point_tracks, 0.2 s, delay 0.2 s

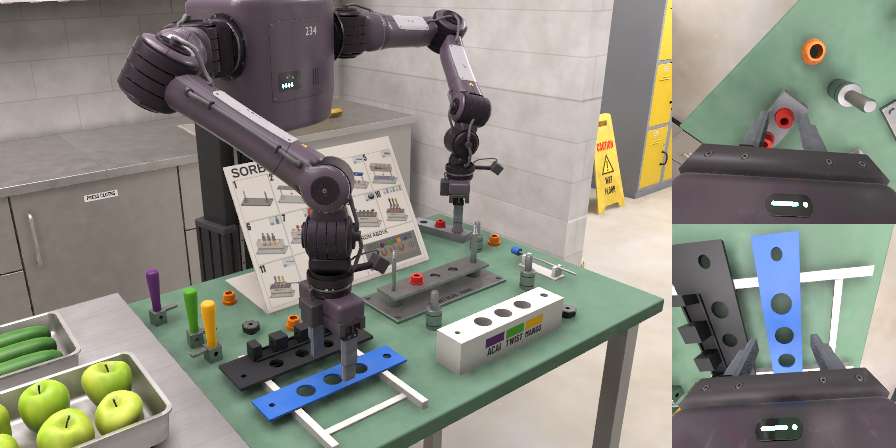R -6 211 995, 2 93 36, 57 28 -77, 74. L 300 1 1575, 3 94 35, -17 35 -92, 42. Base. Camera 604, -2 -93 -36
0: (329.5, 289.2, 0.952)
1: (314.9, 345.3, 1.031)
2: (349.2, 372.1, 0.959)
10: (458.6, 176.5, 1.533)
11: (456.6, 227.8, 1.546)
12: (456.5, 218.9, 1.604)
base: (0.000, 0.000, 0.000)

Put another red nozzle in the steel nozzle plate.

0: (329.4, 289.3, 0.952)
1: (314.9, 345.3, 1.031)
2: (349.2, 372.2, 0.959)
10: (458.6, 176.4, 1.533)
11: (456.6, 225.4, 1.561)
12: (456.5, 221.1, 1.589)
